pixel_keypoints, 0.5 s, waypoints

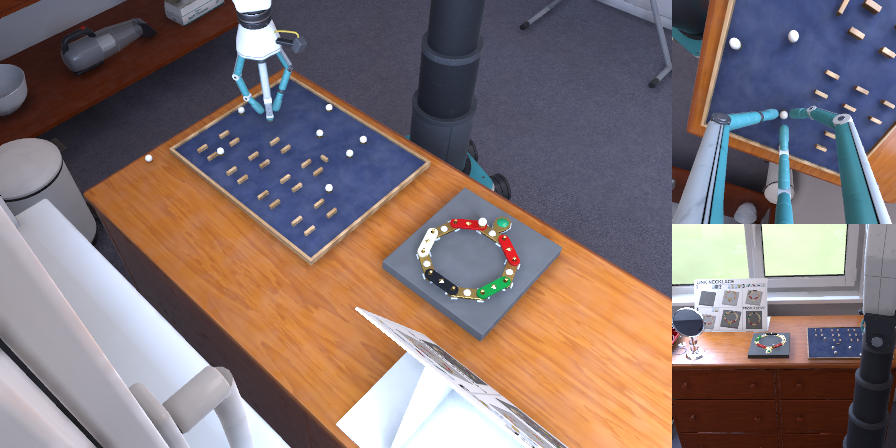R -136 -230 1225, 3 63 77, -76 52 -40, 20, tips 0 -17 199, 14 8 199, -14 8 199. Base. Camera 837, -3 -63 -78

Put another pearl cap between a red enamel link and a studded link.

R426264508440331507426342509t500500500i500500500m500500500 B500500500
